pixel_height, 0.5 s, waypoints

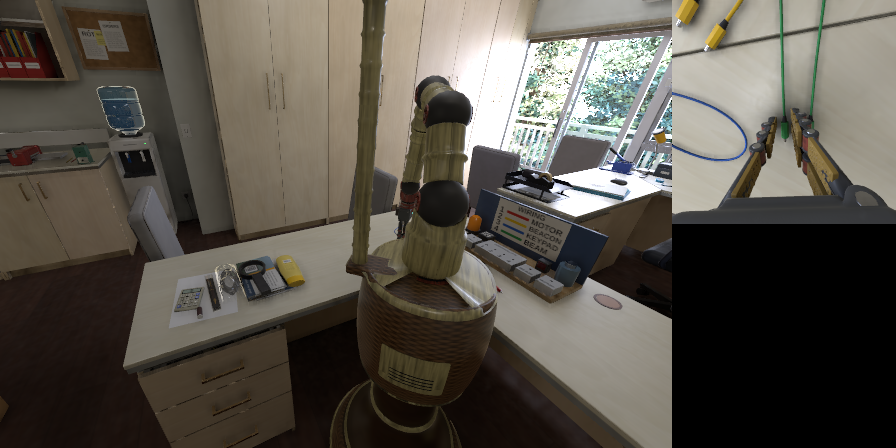R 330 692 1165, 0 100 -1, -48 0 -88, 23. Base. Camera 712, 1 46 89, 100 -1 0

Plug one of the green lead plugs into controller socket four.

R401239019500500500477 B500500500
